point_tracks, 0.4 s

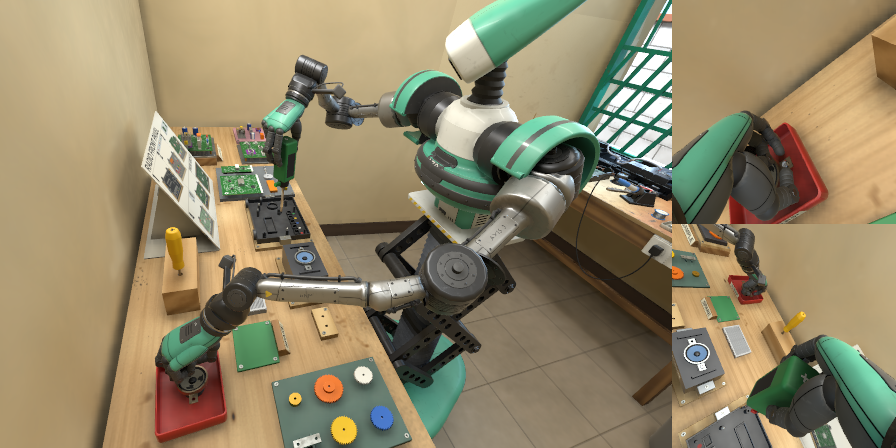R -130 -164 843, -12 82 55, -58 40 -71, 36, tips 15 19 124, 23 70 125, 6 70 124, -10 43 56, -22 42 51. L -271 268 632, -11 82 56, 93 -11 34, 8, tips 17 -30 106, 18 -64 108, 6 -43 74, -10 -40 66, -22 -39 60. Base. Camera 630, 12 -83 -55
0: (284.6, 108.7, 0.776)
1: (290.4, 154.4, 0.863)
2: (275.1, 160.2, 0.823)
3: (0.015, 0.019, 0.124)
4: (0.023, 0.070, 0.125)
5: (0.006, 0.070, 0.124)
6: (-0.010, 0.043, 0.056)
7: (-0.022, 0.042, 0.051)
10: (180.5, 323.9, 0.565)
11: (198.2, 363.9, 0.637)
12: (182.1, 367.7, 0.627)
13: (0.017, -0.030, 0.106)
14: (0.018, -0.064, 0.108)
15: (0.006, -0.043, 0.074)
16: (-0.010, -0.040, 0.066)
17: (-0.022, -0.039, 0.060)
base: (0.000, 0.000, 0.000)

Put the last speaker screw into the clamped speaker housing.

0: (284.7, 108.3, 0.776)
1: (288.6, 154.8, 0.857)
2: (277.4, 159.0, 0.828)
3: (0.018, 0.056, 0.111)
4: (0.022, 0.051, 0.119)
5: (0.006, 0.054, 0.118)
6: (-0.011, 0.042, 0.056)
10: (180.7, 323.7, 0.564)
11: (196.2, 364.2, 0.635)
12: (184.5, 367.0, 0.628)
13: (0.017, -0.035, 0.106)
14: (0.019, -0.055, 0.108)
15: (0.006, -0.043, 0.073)
16: (-0.010, -0.040, 0.065)
17: (-0.021, -0.039, 0.060)
